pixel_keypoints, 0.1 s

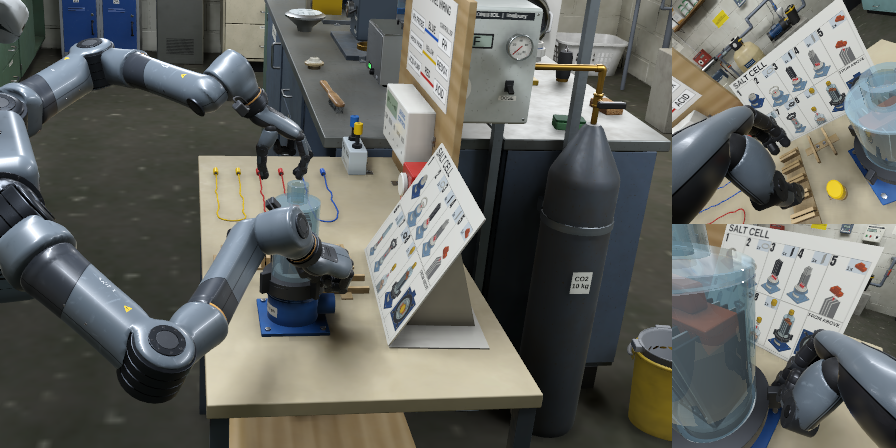R -25 111 1734, -18 63 76, 96 -6 28, 0, tips 24 43 81, 23 47 124, 6 44 75, -13 40 66. L -106 -103 1851, -7 91 40, -96 5 -28, 50, tips 17 -13 124, 27 -80 125, 6 -80 124, -13 -40 67. Camera 1744, 6 -92 -39

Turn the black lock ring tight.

R474535489461595491472595490t500500499i500499500m500500500r500500500 L448333500429421501461420500t500500500i500499500m500499500r500500500
